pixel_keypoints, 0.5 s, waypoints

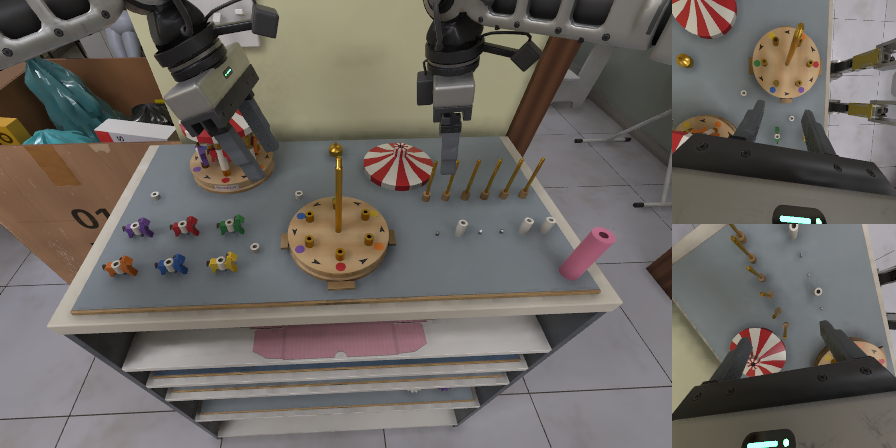R 173 -122 513, 18 69 71, -19 73 -66, 95. L -98 -89 431, 38 66 65, -17 74 -65, 52. Base. Head -2 48. Camera 432, 0 -67 -74

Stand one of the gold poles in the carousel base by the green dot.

R605278533601380481600402578 L314348629393429676383404619 B500501500 E499500
